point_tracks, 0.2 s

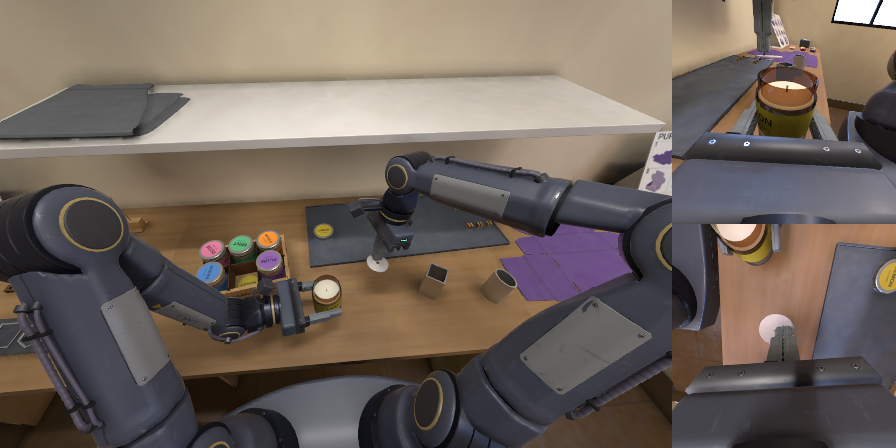R 99 72 581, -15 74 66, -32 -67 67, 0. L -11 172 569, 95 -11 30, 29 69 -66, 66. Base. Head -8 46. Camera 635, 0 -69 -73
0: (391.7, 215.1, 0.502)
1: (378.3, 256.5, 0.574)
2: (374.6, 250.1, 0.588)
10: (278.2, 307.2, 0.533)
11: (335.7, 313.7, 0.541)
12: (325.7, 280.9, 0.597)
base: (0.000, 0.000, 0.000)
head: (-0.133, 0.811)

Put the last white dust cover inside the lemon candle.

0: (373.8, 216.1, 0.468)
1: (360.8, 260.2, 0.539)
2: (356.8, 253.5, 0.552)
10: (278.0, 307.2, 0.533)
11: (335.0, 311.6, 0.543)
12: (326.2, 282.6, 0.593)
head: (-0.131, 0.811)
